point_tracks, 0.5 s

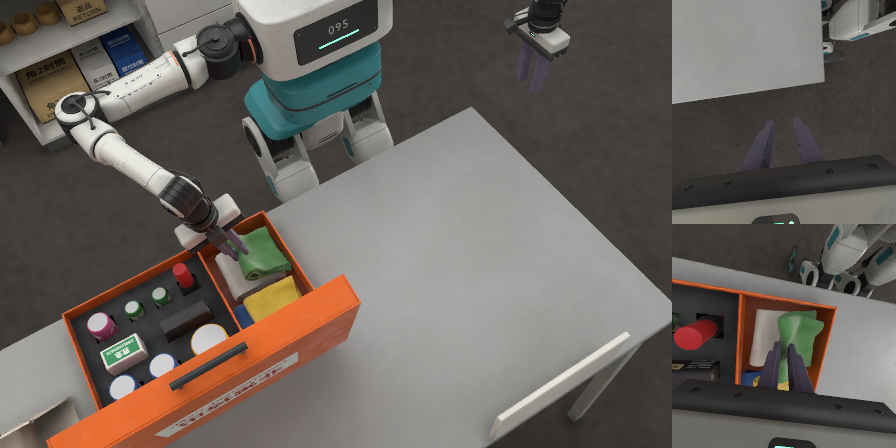R -213 60 1375, 27 43 86, 82 -58 3, 13. L 460 -340 1500, 8 55 83, -51 -69 51, 34. Base. Camera 1253, -8 -55 -83
0: (213.4, 227.5, 1.271)
1: (231.3, 254.9, 1.375)
2: (243.7, 246.2, 1.375)
10: (537.4, 40.1, 1.401)
11: (520.5, 73.5, 1.514)
12: (535.8, 86.7, 1.486)
base: (0.000, 0.000, 0.000)

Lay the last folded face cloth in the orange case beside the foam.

0: (207.2, 242.3, 1.297)
1: (224.4, 268.8, 1.399)
2: (235.0, 261.6, 1.401)
10: (537.4, 40.1, 1.401)
11: (520.5, 73.4, 1.514)
12: (535.8, 86.6, 1.487)
